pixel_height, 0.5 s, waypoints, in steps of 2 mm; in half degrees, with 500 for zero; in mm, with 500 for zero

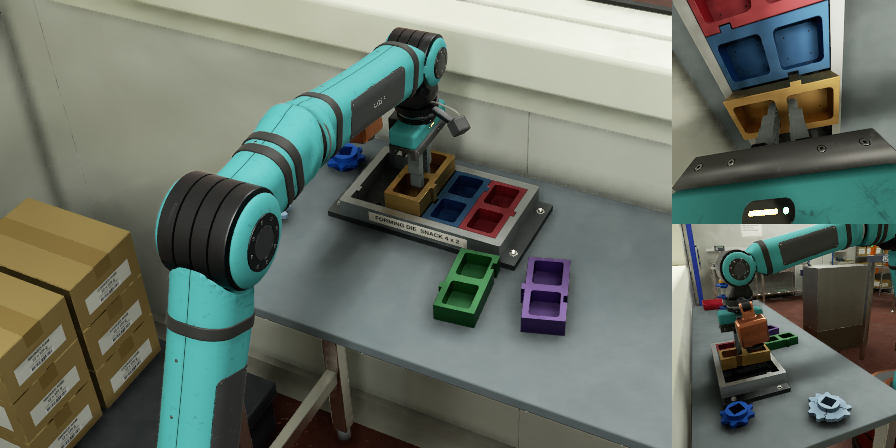R 45 1121 1458, 1 100 0, -49 0 -87, 14. Camera 1990, -5 64 77, 100 8 0

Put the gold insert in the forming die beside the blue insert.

R420181428500500500487
